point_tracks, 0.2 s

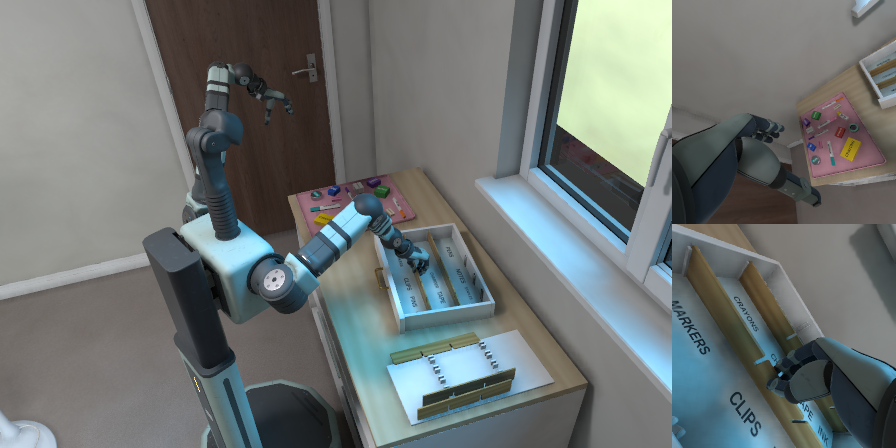R 274 153 1796, 8 80 60, 94 -25 21, 2, tips 14 30 104, 19 46 106, 3 43 105, -11 40 102. L -190 -356 1774, 9 79 60, -76 44 -47, 81, tips 13 10 103, 18 -89 104, 3 -89 105, -11 -90 102. Base. Camera 2025, -9 -79 -60
0: (416.7, 240.8, 1.724)
1: (413.2, 269.2, 1.793)
2: (419.2, 267.5, 1.798)
3: (0.014, 0.030, 0.104)
4: (0.019, 0.046, 0.106)
5: (0.003, 0.043, 0.105)
6: (-0.011, 0.040, 0.102)
10: (272.3, 81.8, 1.702)
11: (265.5, 121.4, 1.751)
12: (290.1, 110.9, 1.798)
13: (0.013, 0.010, 0.103)
14: (0.018, -0.089, 0.104)
15: (0.003, -0.089, 0.105)
16: (-0.011, -0.090, 0.102)
base: (0.000, 0.000, 0.000)

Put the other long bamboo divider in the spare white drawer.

0: (416.7, 240.8, 1.724)
1: (413.0, 269.3, 1.794)
2: (419.3, 267.5, 1.799)
3: (0.014, 0.029, 0.104)
4: (0.019, 0.048, 0.106)
5: (0.003, 0.046, 0.105)
6: (-0.011, 0.043, 0.102)
10: (272.4, 81.8, 1.702)
11: (265.6, 121.4, 1.751)
12: (290.2, 110.9, 1.798)
